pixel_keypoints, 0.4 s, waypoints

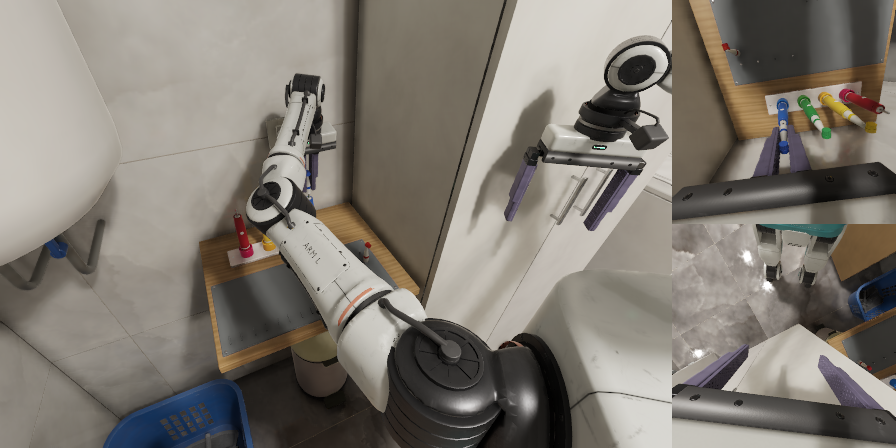R 397 -12 577, 0 77 64, -98 -13 16, 128. L -75 -103 831, -6 65 76, -91 27 -31, 14. Base. Camera 631, 0 -77 -64

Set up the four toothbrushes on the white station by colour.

R744402500 L471397519468452520475450515 B500500500
